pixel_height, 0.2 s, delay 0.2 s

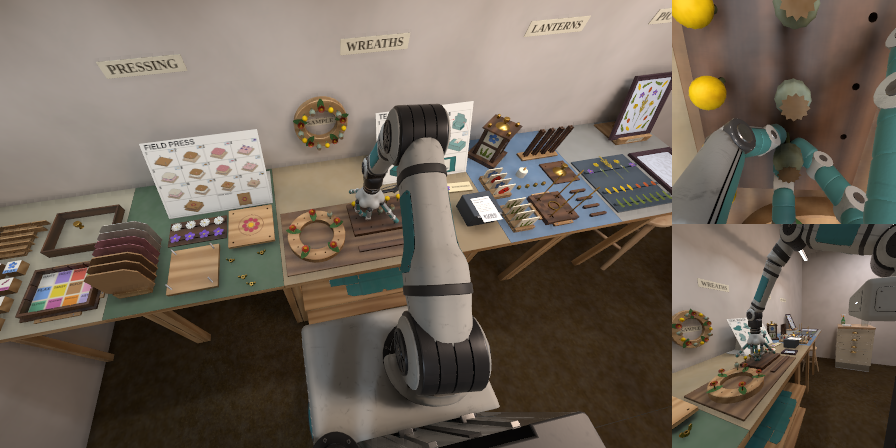R 126 897 651, 0 100 0, -64 0 -77, 7, tips 0 -11 146, 110 -35 132, 8 10 146, -7 9 147, -113 -36 129. Base. Camera 942, 0 83 56, 100 0 0

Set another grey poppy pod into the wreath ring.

R367209064500500500496t500503499i500499500m499499500r502498499l502501502 B500500500
